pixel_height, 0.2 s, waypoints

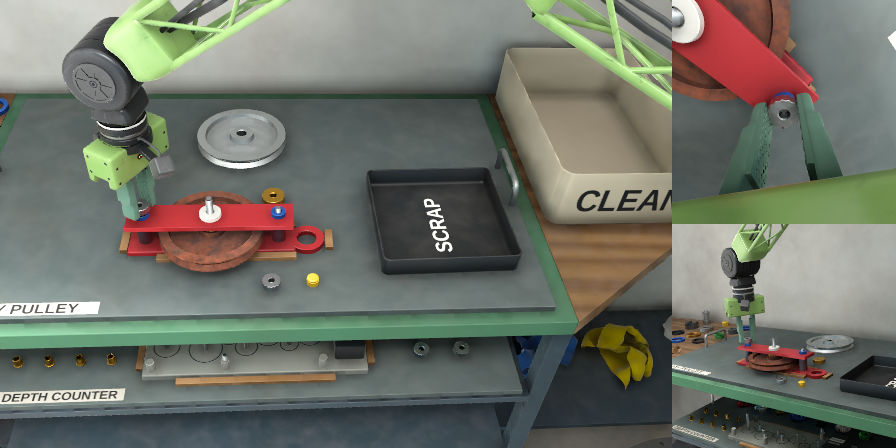R -255 693 753, 0 100 0, -48 0 -88, 25. Camera 775, 3 68 73, 100 -4 0

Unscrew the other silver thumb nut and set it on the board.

R139210080500502500511
